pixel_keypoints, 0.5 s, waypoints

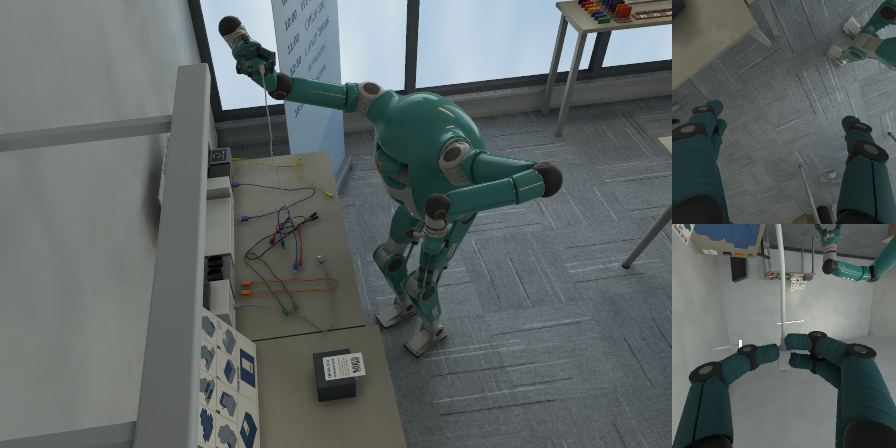R -208 -431 1717, 49 71 -51, 87 -37 31, 6, tips 0 -13 129, 12 9 130, -12 11 131. L 281 127 1762, 5 73 68, 42 -63 65, 126, tips 0 75 145, 12 -74 147, -12 -74 147. Base. Camera 2312, -5 -73 -69

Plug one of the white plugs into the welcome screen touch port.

R410233495425270496430267494t500511493i500492496m500489494 L598520500603540500587590500 B500500500
